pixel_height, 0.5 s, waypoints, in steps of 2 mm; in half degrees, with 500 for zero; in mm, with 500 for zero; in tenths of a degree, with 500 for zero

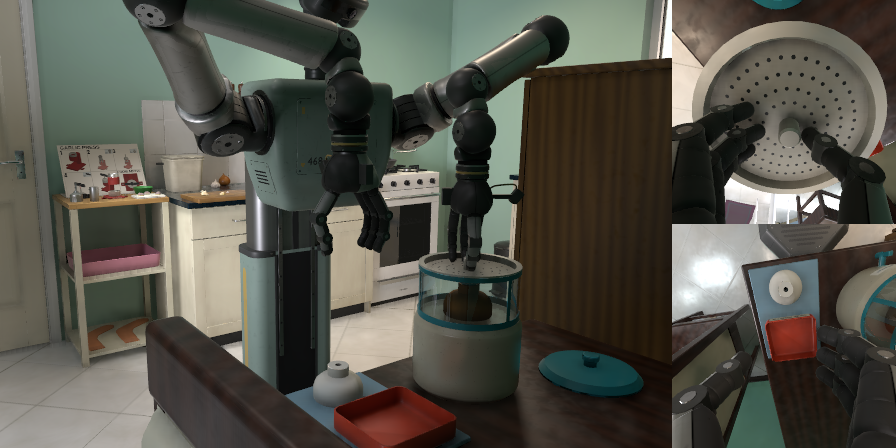R 22 200 919, 0 100 0, 85 0 52, 64, tips 0 -42 145, 23 40 146, 0 40 146, -23 40 146. L 249 256 1044, 0 100 0, -4 0 -100, 36, tips 0 27 145, 23 -37 146, 0 -26 147, -23 -37 146. Base. Camera 1252, 0 18 98, 100 0 0

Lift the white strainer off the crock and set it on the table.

R348242526500500500501t500500500i500500500m500500500r500500500 L468257498500500500466t500485498i500500500m500526491r500500500 B500500500
